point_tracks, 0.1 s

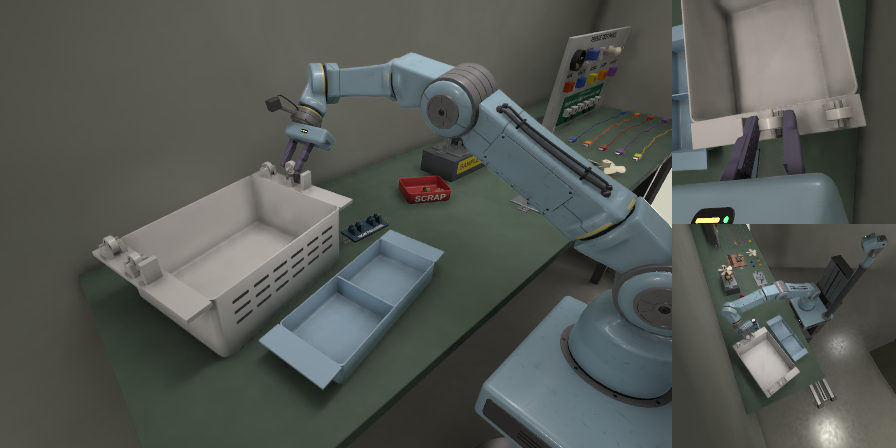R -105 -133 797, -40 91 -8, -81 -31 49, 26. Base. Camera 1387, 0 -83 -55
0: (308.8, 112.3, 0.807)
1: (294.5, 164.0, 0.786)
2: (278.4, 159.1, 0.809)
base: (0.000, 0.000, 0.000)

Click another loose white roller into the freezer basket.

0: (308.9, 114.5, 0.810)
1: (290.0, 164.7, 0.795)
2: (283.1, 162.5, 0.805)
